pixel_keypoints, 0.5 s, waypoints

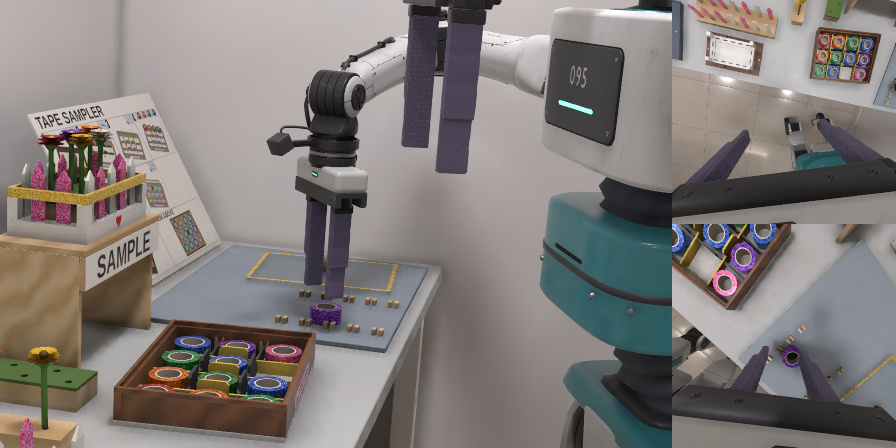R -17 81 1434, -7 97 21, -44 -22 87, 57. L 84 -68 903, -6 97 22, -14 -22 97, 128. Camera 458, 6 -97 -21

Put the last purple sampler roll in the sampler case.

R498461520503597520481575520 L607171500577364500616402500
